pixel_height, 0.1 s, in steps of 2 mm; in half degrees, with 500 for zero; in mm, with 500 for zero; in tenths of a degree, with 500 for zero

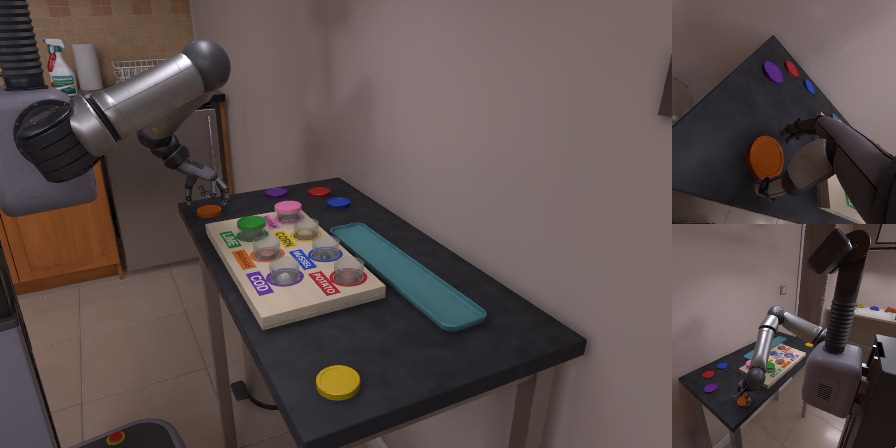R -320 446 1181, 0 100 0, 99 0 13, 65, tips 13 0 104, 20 78 105, 5 78 105, -8 34 56. Base. Camera 1336, -1 40 92, 100 2 0

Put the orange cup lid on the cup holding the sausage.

R207203442500500500499t500500500i500500500m500500500r500500500 B500500500
